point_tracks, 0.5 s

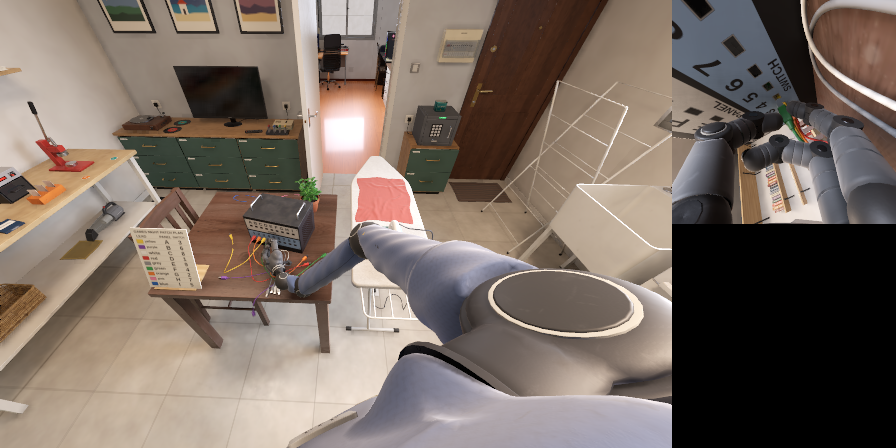R -357 106 1214, -48 -55 68, -46 82 33, 0, tips 0 -13 166, 15 12 176, -15 -25 119. Base. Camera 1732, 0 -72 -69
0: (272.8, 258.8, 1.132)
1: (266.4, 242.0, 1.211)
2: (265.0, 245.1, 1.218)
3: (0.000, -0.013, 0.166)
4: (0.015, 0.012, 0.176)
5: (-0.015, -0.025, 0.119)
base: (0.000, 0.000, 0.000)

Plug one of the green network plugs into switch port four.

0: (273.2, 258.7, 1.136)
1: (266.7, 241.7, 1.213)
2: (265.2, 244.7, 1.220)
3: (0.000, -0.005, 0.161)
4: (0.015, -0.002, 0.170)
